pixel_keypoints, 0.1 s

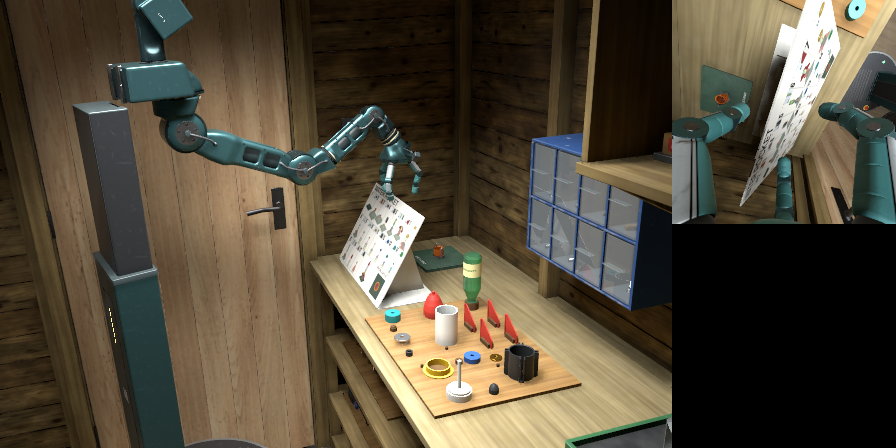R 187 -101 1888, 6 95 32, -100 8 -6, 90, tips 0 -53 153, 46 27 152, -46 26 152. Base. Camera 1627, -5 -95 -32

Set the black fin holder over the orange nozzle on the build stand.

R559392500578447500540451500t500501500i499500500m500499500 B443501478
